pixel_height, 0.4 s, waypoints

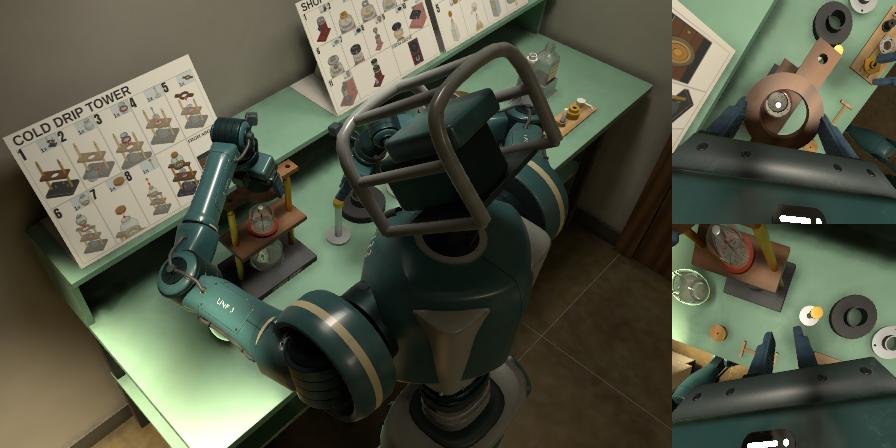R 17 1004 1029, -38 92 9, 25 1 97, 27. L -167 960 1000, 14 94 32, 91 0 -41, 92. Base. Camera 1244, 0 74 68, 100 0 0

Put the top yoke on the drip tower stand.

R342189240 L256184279500500500492
